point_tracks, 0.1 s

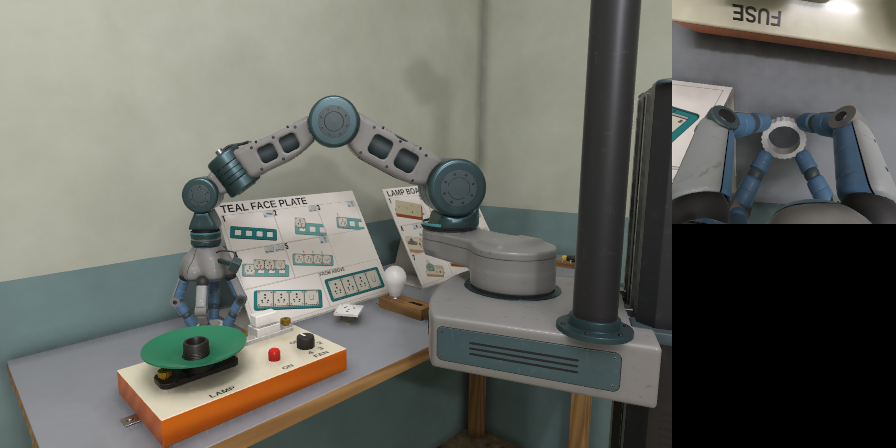R -258 199 952, 0 99 16, -100 1 -5, 50, tips 0 -34 157, 34 0 157, 0 34 157, -34 0 157. Base. Camera 374, -2 -99 -15
0: (206.3, 263.1, 0.934)
1: (226.2, 319.7, 0.954)
2: (191.8, 320.4, 0.951)
3: (0.000, -0.034, 0.157)
4: (0.034, 0.000, 0.157)
5: (0.000, 0.034, 0.157)
6: (-0.034, 0.000, 0.157)
base: (0.000, 0.000, 0.000)

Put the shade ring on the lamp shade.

0: (210.2, 252.8, 0.912)
1: (221.4, 310.8, 0.939)
2: (193.2, 310.5, 0.927)
3: (0.000, -0.028, 0.155)
4: (0.025, 0.000, 0.154)
5: (0.000, 0.024, 0.154)
6: (-0.025, 0.000, 0.154)
